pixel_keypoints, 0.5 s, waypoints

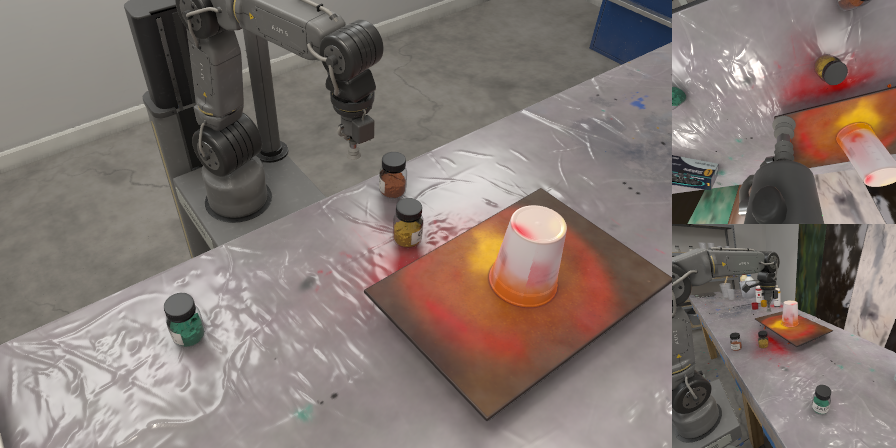R 30 -118 1054, 4 71 70, 85 -39 35, 40. Base. Camera 1812, -4 -71 -70

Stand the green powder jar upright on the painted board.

R416392462410487465442467465
